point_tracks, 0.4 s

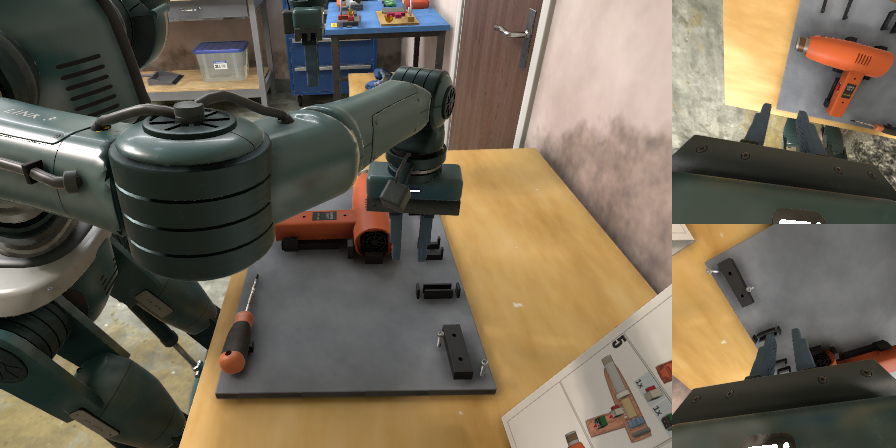R 99 35 598, 4 82 57, -99 -5 15, 23. L -42 -276 825, 4 82 57, -1 57 -82, 36. Base. Camera 497, -4 -82 -57
0: (413.5, 169.7, 0.530)
1: (424.5, 249.9, 0.595)
2: (392.4, 247.8, 0.602)
10: (307.7, 3.7, 0.756)
11: (311.7, 79.4, 0.802)
12: (313.3, 70.3, 0.848)
base: (0.000, 0.000, 0.000)

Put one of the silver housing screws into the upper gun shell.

0: (449.1, 207.9, 0.490)
1: (452.8, 283.3, 0.565)
2: (423.7, 292.9, 0.552)
